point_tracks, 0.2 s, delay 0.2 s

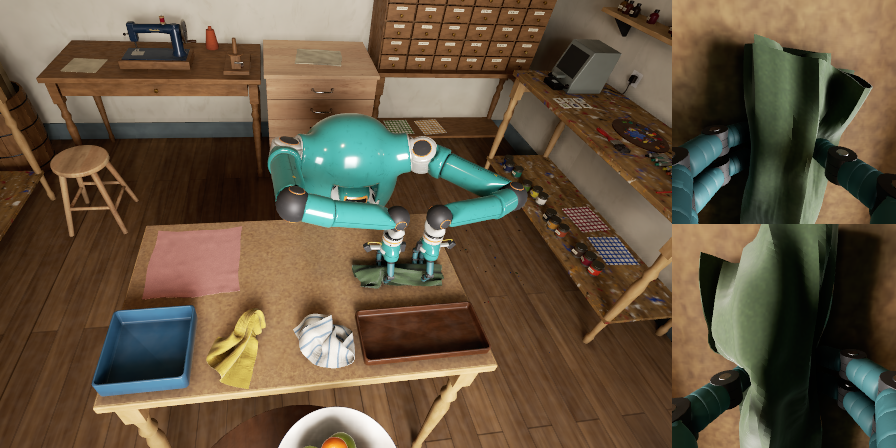R 157 156 1279, -7 74 67, -12 -68 73, 43, tips 0 -30 144, 12 31 146, -12 30 146. L 278 154 1290, -8 74 67, 14 67 -73, 43, tips 0 29 144, 12 -31 146, -12 -31 146. Base. Camera 1000, 7 -72 -69
0: (389.5, 245.4, 1.198)
1: (385.5, 278.9, 1.256)
2: (381.4, 263.9, 1.302)
3: (0.000, -0.030, 0.144)
4: (0.012, 0.031, 0.146)
5: (-0.012, 0.030, 0.146)
10: (428.8, 244.1, 1.210)
11: (423.1, 277.5, 1.267)
12: (417.3, 262.9, 1.313)
13: (0.000, 0.029, 0.144)
14: (0.012, -0.031, 0.146)
15: (-0.012, -0.031, 0.146)
base: (0.000, 0.000, 0.000)

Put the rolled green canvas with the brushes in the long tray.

0: (389.6, 245.8, 1.197)
1: (385.1, 277.5, 1.260)
2: (381.9, 266.0, 1.295)
3: (0.000, -0.028, 0.144)
4: (0.012, 0.027, 0.146)
5: (-0.012, 0.028, 0.146)
10: (428.8, 244.1, 1.211)
11: (422.3, 275.5, 1.274)
12: (418.0, 264.7, 1.308)
13: (0.000, 0.028, 0.145)
14: (0.012, -0.028, 0.146)
15: (-0.012, -0.028, 0.146)
